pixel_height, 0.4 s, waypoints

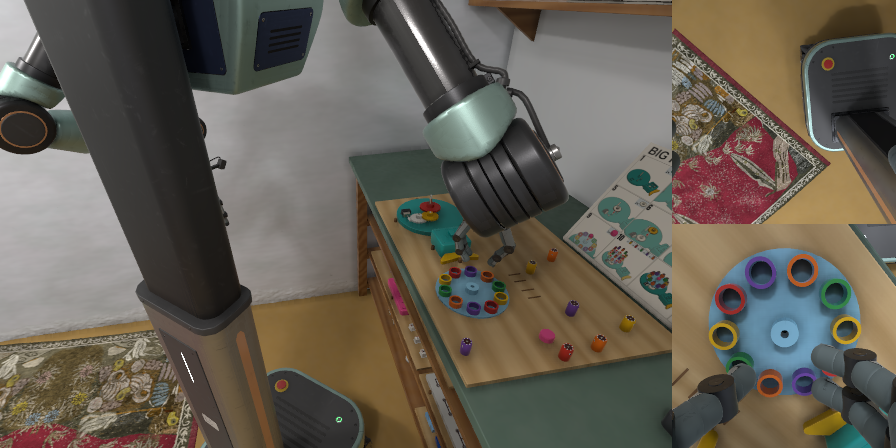R 287 493 619, 0 100 0, -85 0 53, 34, tips 0 -26 145, 12 25 147, -12 25 147. L -372 498 864, 0 100 0, 75 0 -66, 126, tips 0 75 145, 12 -74 147, -12 -74 147. Base. Camera 608, -2 54 84, 100 4 0

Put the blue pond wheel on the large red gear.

R473282041500501500499t500500500i500500500m500500500 L208211110500500500500 B500500500
